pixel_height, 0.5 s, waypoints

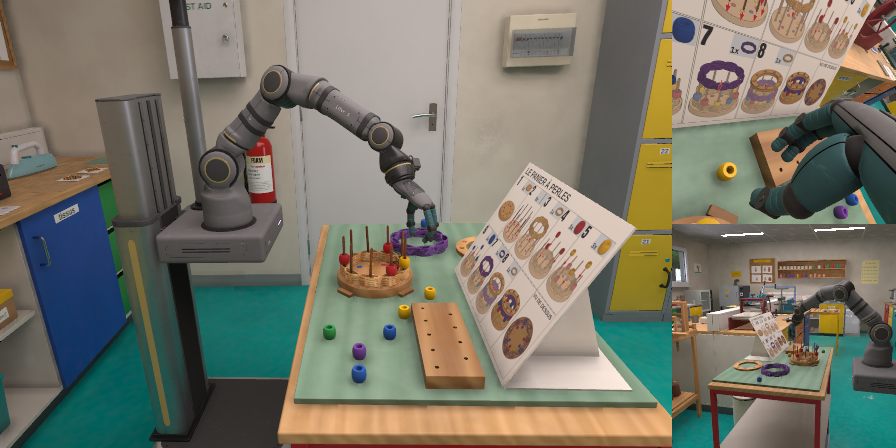R 166 344 897, 0 100 1, 50 0 -87, 36, tips 13 15 105, 20 64 106, 6 64 106. Base. Camera 495, -1 33 94, 100 3 0

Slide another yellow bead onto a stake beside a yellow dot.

R428238146499565500501t500500500i500500500m500500500 B500500500
